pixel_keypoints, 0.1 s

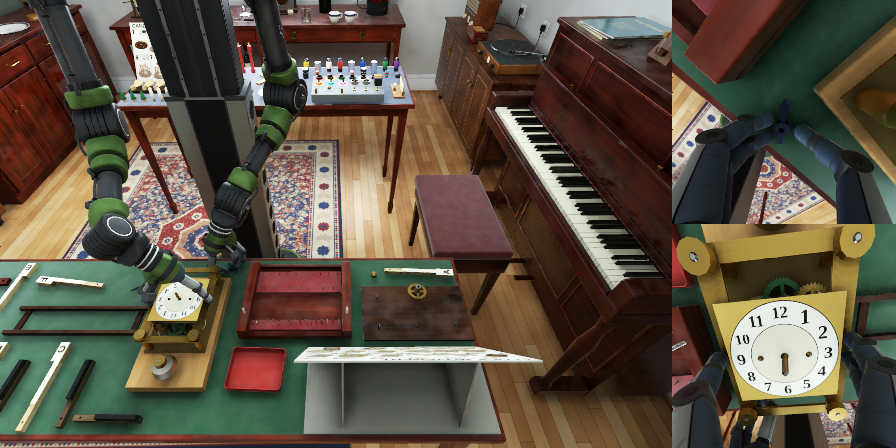R -389 185 882, 1 71 71, -100 0 1, 126, tips 0 -73 146, 12 71 147, -12 72 147. L -315 125 1061, 4 69 73, -76 50 -43, 23, tips 0 20 145, 12 -20 146, -12 -20 147. Base. Camera 1655, -1 -71 -71

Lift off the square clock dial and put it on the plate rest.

R326565500368609501320609500t500512500i500488500m500488500 L383522501387569499402554502t500503501i500500500m500500500 B500500500
